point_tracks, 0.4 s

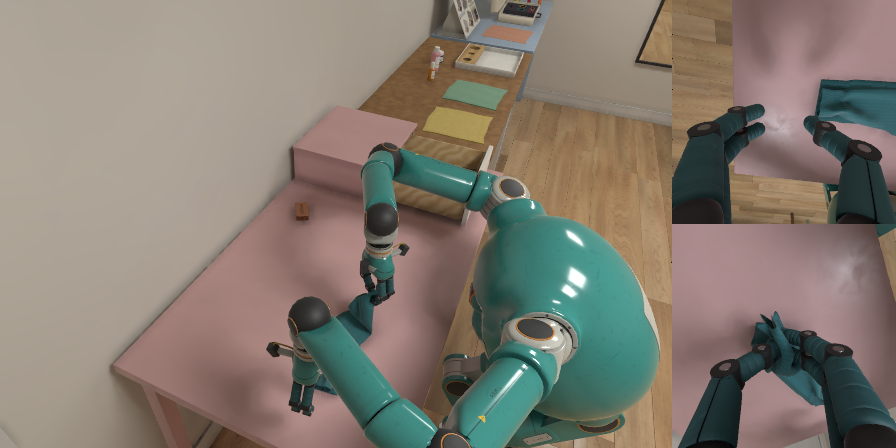R 94 171 1129, -1 77 64, 56 53 -64, 0, tips 0 -10 145, 12 6 146, -12 8 146. L -52 338 940, -3 77 64, 31 -60 74, 43, tips 0 31 145, 12 -29 146, -12 -29 146. Base. Camera 949, 2 -77 -64
0: (377.1, 258.0, 1.052)
1: (371.3, 291.2, 1.135)
2: (376.4, 296.4, 1.122)
3: (0.000, -0.010, 0.145)
4: (0.012, 0.006, 0.146)
5: (-0.012, 0.008, 0.146)
10: (308.9, 356.4, 0.863)
11: (314.6, 378.2, 0.963)
12: (303.5, 405.2, 0.917)
13: (0.000, 0.031, 0.145)
14: (0.012, -0.029, 0.146)
15: (-0.012, -0.029, 0.146)
base: (0.000, 0.000, 0.000)

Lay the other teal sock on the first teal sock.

0: (353.6, 267.8, 1.023)
1: (348.2, 302.0, 1.104)
2: (355.3, 305.8, 1.096)
3: (0.000, 0.016, 0.130)
4: (0.012, -0.014, 0.135)
5: (-0.012, -0.013, 0.136)
10: (308.9, 356.5, 0.863)
11: (314.6, 378.2, 0.963)
12: (303.5, 405.2, 0.917)
